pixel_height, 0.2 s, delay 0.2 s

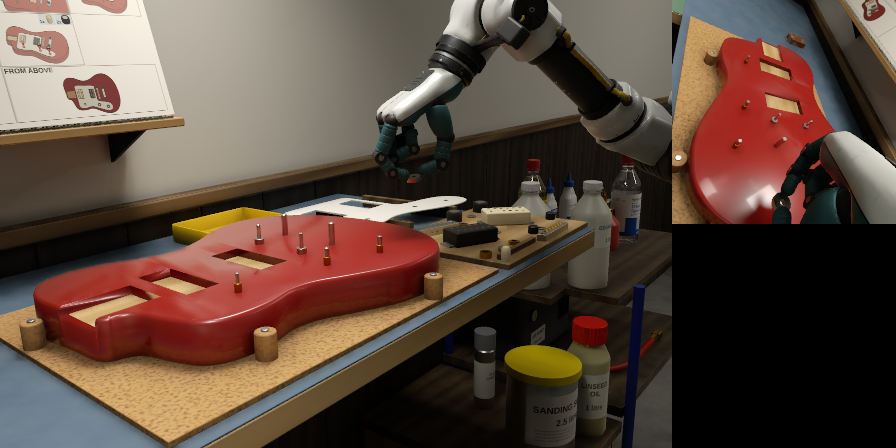R 91 139 778, 1 100 0, -97 1 -25, 4, tips 18 33 106, 18 60 109, 6 45 62, -10 43 56, -22 42 51. Base. Camera 258, -1 24 97, 100 4 0

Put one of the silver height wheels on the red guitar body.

R332184118500496501496t500503498i501492496m500499501r500500500l501499501 B500500500
